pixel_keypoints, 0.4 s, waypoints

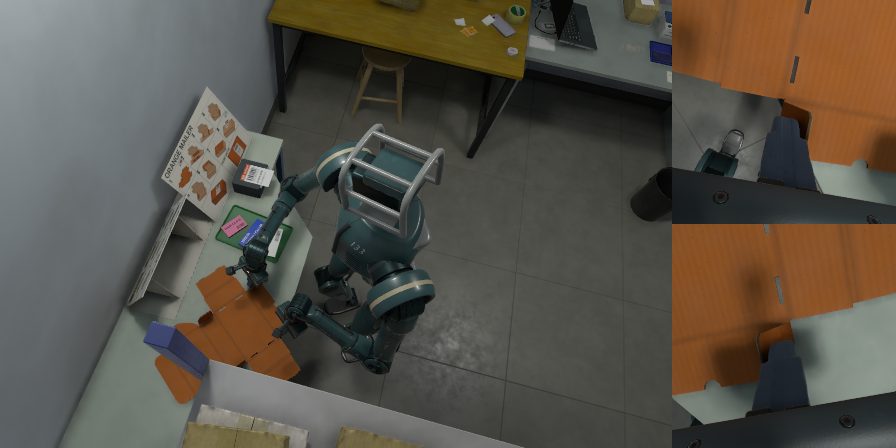R -301 211 1675, -23 59 77, -63 -69 35, 0. L -174 361 1609, -31 53 79, -60 -75 27, 0. Base. Camera 1671, 5 -43 -90

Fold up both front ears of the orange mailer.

R418561500416590500413584500 L457636500446651501451661499 B500500500
